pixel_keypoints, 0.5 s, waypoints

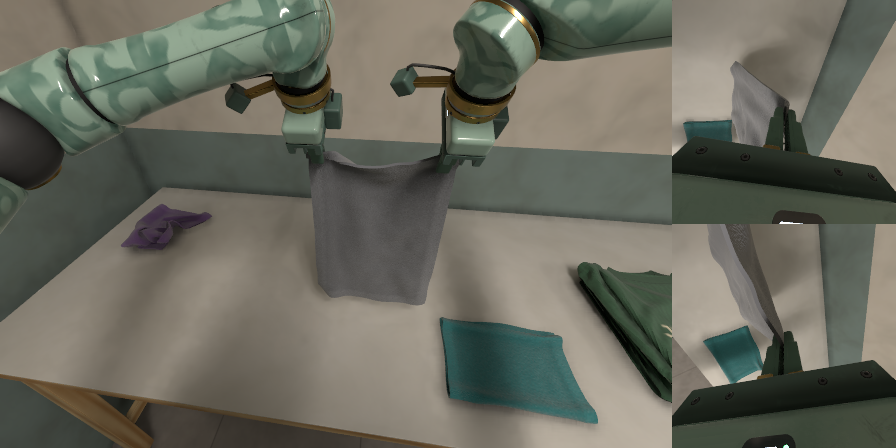R 171 -96 448, 7 39 92, 13 -92 37, 3. L -30 -117 472, 7 38 92, 10 -92 37, 4. Base. Head 8 38. Camera 1422, 0 -79 -62

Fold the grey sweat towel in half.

R632320502605415503605401499 L468308502481387500479401504 B498493500
